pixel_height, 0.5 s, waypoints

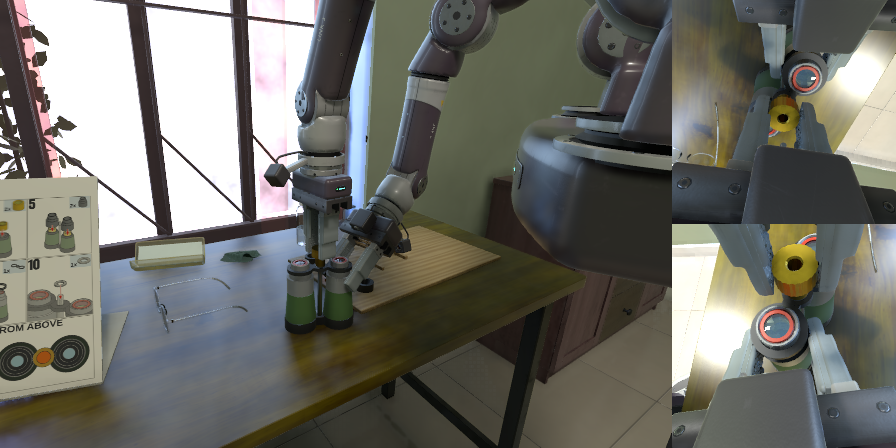R 16 297 583, -54 64 -55, -71 0 70, 43. L -19 240 573, 0 100 0, 61 0 -79, 27. Base. Camera 382, 1 33 94, 100 -3 0

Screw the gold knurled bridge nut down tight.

R340276084500499500519 L320246143500503500517 B500500500
